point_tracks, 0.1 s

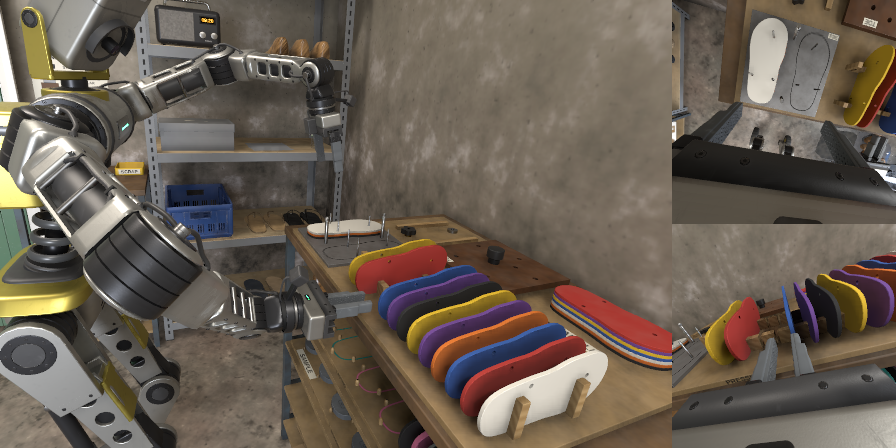R 47 144 732, 93 -5 38, 36 39 -84, 20. L -17 -155 987, 13 90 42, 37 35 -86, 110. Base. Camera 439, 7 -94 -35
0: (298.1, 309.3, 0.687)
1: (356.0, 295.0, 0.749)
2: (365.2, 307.3, 0.715)
10: (321.4, 111.5, 0.937)
11: (338.1, 166.4, 0.931)
12: (319.3, 155.4, 1.043)
base: (0.000, 0.000, 0.000)

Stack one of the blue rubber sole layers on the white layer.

0: (316.2, 312.5, 0.687)
1: (372.6, 298.3, 0.750)
2: (382.7, 309.7, 0.715)
10: (321.5, 111.7, 0.937)
11: (338.2, 166.6, 0.931)
12: (319.3, 155.6, 1.043)
